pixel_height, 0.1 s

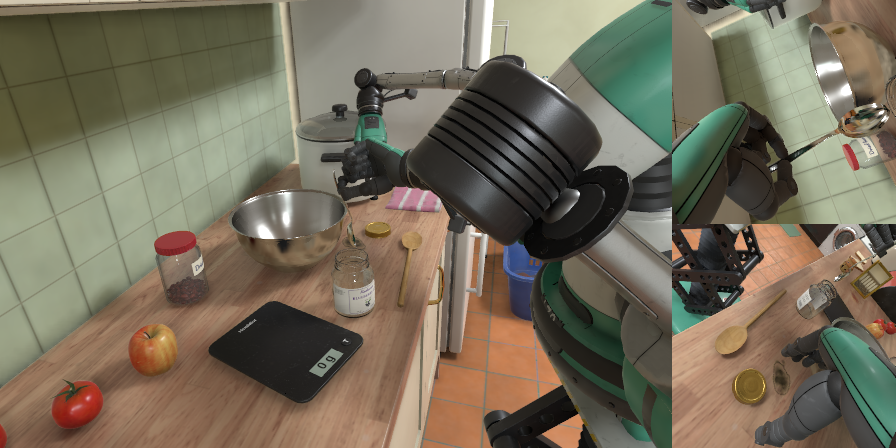R 81 376 1050, 1 100 1, -5 1 -100, 87, tips 15 -5 124, 21 96 127, 4 98 126, -13 98 122, -28 98 106. L -19 278 705, -96 30 1, 2 9 -100, 0, tips 17 -36 106, 19 -54 108, 6 -44 67, -10 -41 60, -22 -41 55. Camera 525, -3 44 90, 100 6 0

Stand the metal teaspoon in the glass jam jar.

R378171150500500500499t500500500i500504498m500500500r500500500l500500500 L333188246499503504501t501495497i500503499m500500500r500500500l501501501
